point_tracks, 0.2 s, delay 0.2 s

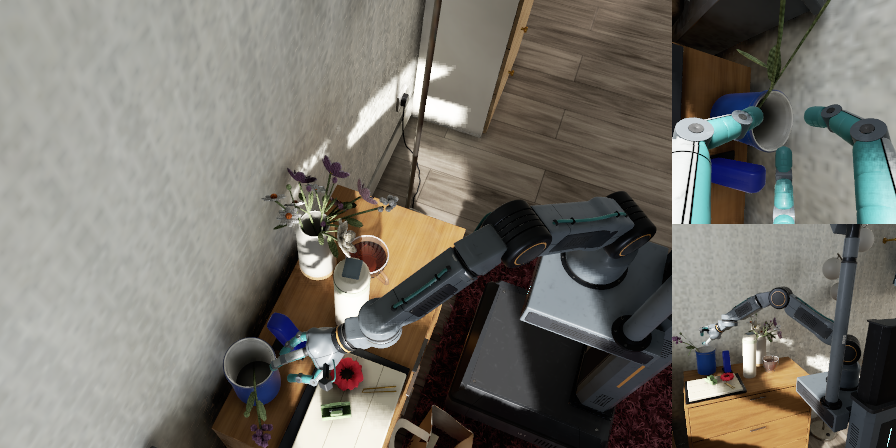R -110 304 1386, -79 43 44, -53 -84 -13, 45, tips 0 -31 146, 26 15 146, -27 15 147. Camera 1611, -2 -51 -86
0: (327.5, 344.7, 1.334)
1: (292.0, 376.3, 1.390)
2: (275.7, 351.7, 1.382)
3: (0.000, -0.031, 0.146)
4: (0.026, 0.015, 0.146)
5: (-0.027, 0.015, 0.147)

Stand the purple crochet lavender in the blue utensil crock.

0: (333.6, 341.3, 1.322)
1: (297.6, 373.1, 1.380)
2: (281.3, 348.4, 1.372)
3: (0.000, -0.031, 0.147)
